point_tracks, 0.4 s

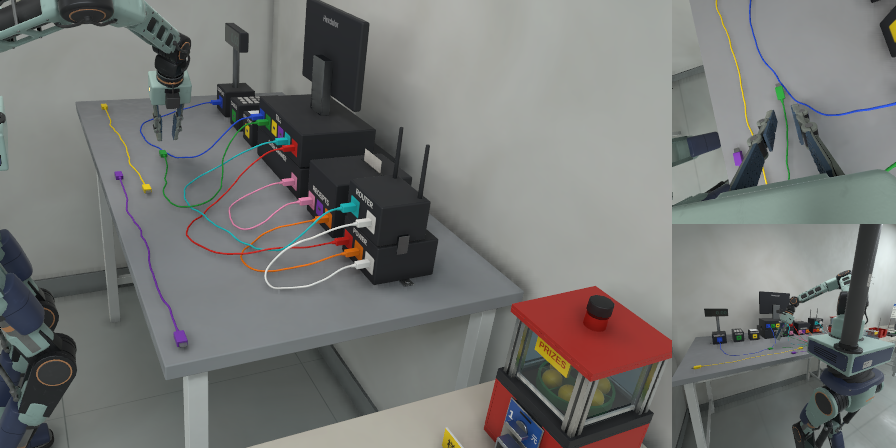R -439 -240 1712, -23 60 77, 92 -12 38, 28. Base. Camera 1547, 8 -89 -46
0: (168.0, 96.3, 1.620)
1: (156.8, 131.4, 1.703)
2: (175.6, 130.1, 1.721)
base: (0.000, 0.000, 0.000)

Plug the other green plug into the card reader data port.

0: (168.1, 96.3, 1.620)
1: (156.8, 131.4, 1.702)
2: (175.6, 130.1, 1.720)
base: (0.000, 0.036, -0.001)
